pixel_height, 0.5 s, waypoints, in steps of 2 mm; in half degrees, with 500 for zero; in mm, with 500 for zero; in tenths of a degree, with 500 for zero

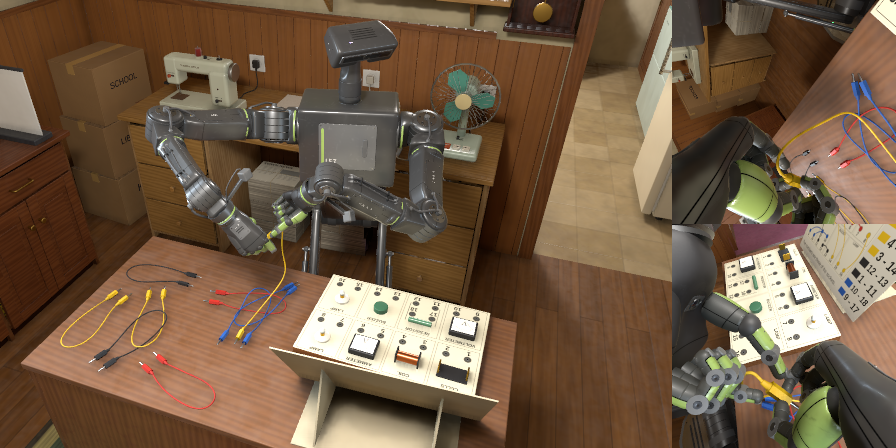R -164 846 1111, 29 74 61, 61 35 -71, 1, tips 19 35 106, 19 56 107, 7 45 62, -11 43 56, -22 42 51. L -142 817 1115, -73 62 -30, 3 -41 -91, 12, tips 15 -27 124, 15 -65 125, 6 -44 74, -10 -40 66, -21 -39 60. Base. Camera 1827, 1 58 82, 100 -1 0

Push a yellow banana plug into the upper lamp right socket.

R267240491500500500499t502512495i501489494m500500500r500500500l501499501 L272232503500500501493t500495500i500505500m500500500r500500500l500500500 B500500500
